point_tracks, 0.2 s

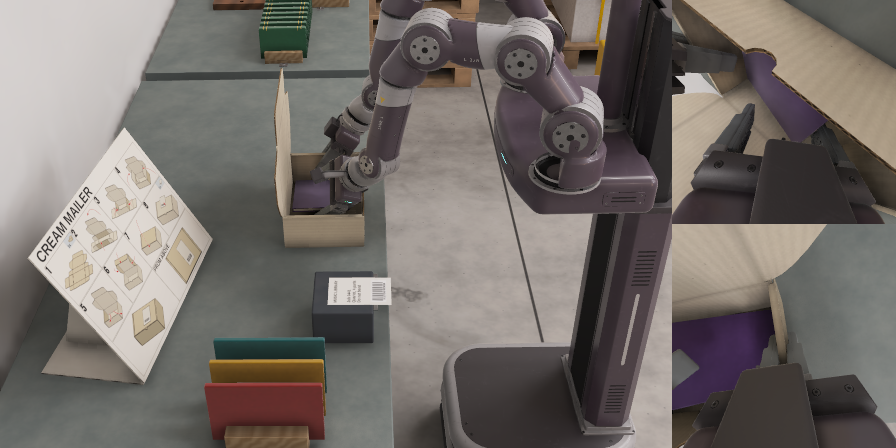R -31 -133 1998, -53 68 50, 1 -58 81, 13. L -30 -59 1871, -51 29 81, 1 95 -33, 80. Base. Camera 1103, -3 -81 -58
0: (350.0, 125.9, 1.938)
1: (321.5, 168.6, 1.985)
2: (321.9, 160.9, 2.012)
10: (350.3, 176.8, 1.774)
11: (321.0, 217.3, 1.855)
12: (320.7, 173.7, 1.888)
base: (0.000, 0.000, 0.000)

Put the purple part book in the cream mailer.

0: (350.1, 125.9, 1.938)
1: (321.6, 167.0, 1.990)
2: (321.8, 162.3, 2.006)
10: (350.8, 176.2, 1.789)
11: (320.6, 223.4, 1.855)
12: (320.4, 176.5, 1.905)
